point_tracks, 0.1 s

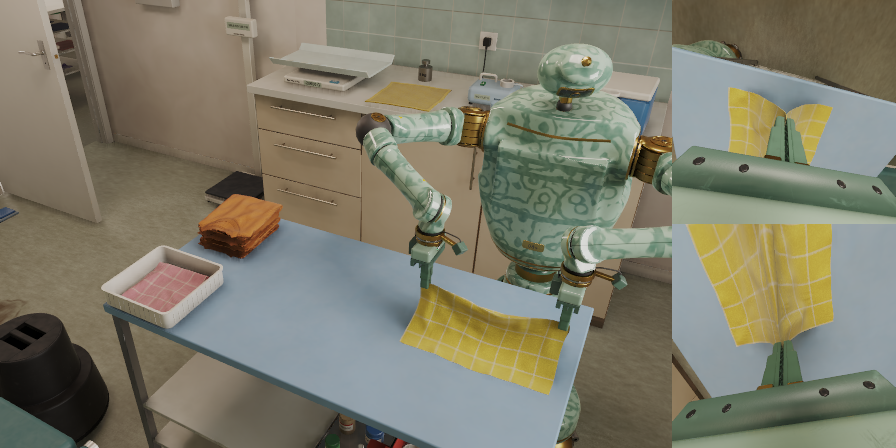R 222 144 1453, 1 87 49, -49 43 -76, 2. L 511 223 1316, -1 86 50, -48 44 -76, 2. Base. Camera 1001, -2 -85 -52
0: (428.2, 239.5, 1.395)
1: (426.4, 278.9, 1.462)
2: (423.1, 283.4, 1.445)
10: (574.5, 278.6, 1.256)
11: (562.3, 325.2, 1.308)
12: (564.1, 319.6, 1.325)
base: (0.000, 0.000, 0.000)

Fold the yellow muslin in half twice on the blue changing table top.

0: (427.9, 232.3, 1.377)
1: (425.2, 273.2, 1.442)
2: (422.1, 277.2, 1.426)
10: (576.1, 270.9, 1.239)
11: (563.7, 319.1, 1.288)
12: (565.4, 313.8, 1.305)
